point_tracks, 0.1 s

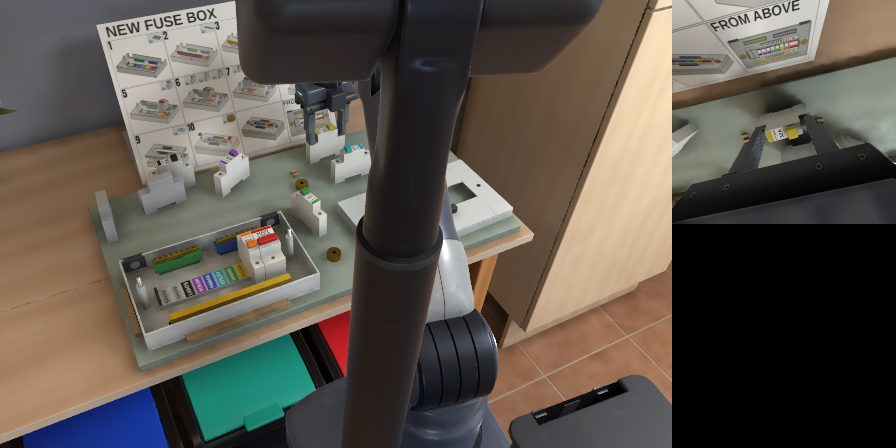R -19 -179 1227, -3 71 70, 86 -34 38, 59. Camera 806, 3 -72 -70
0: (326.1, 78.0, 1.143)
1: (307.3, 137.5, 1.212)
2: (342.5, 126.0, 1.242)

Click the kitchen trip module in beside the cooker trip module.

0: (326.5, 78.2, 1.143)
1: (316.7, 134.4, 1.220)
2: (334.1, 128.8, 1.235)
